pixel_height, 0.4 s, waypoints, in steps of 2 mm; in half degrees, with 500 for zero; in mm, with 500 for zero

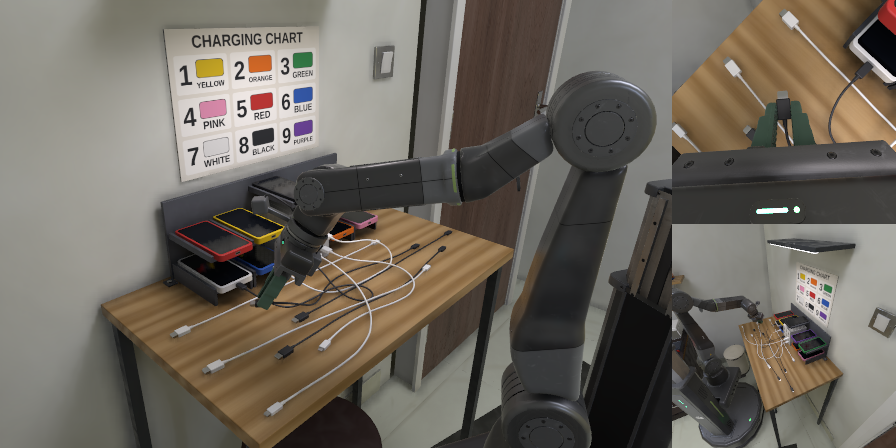R -111 456 705, -50 87 -6, -11 0 99, 15. Camera 1384, 1 41 91, 100 -2 0

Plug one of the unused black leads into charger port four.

R302288472500551499485
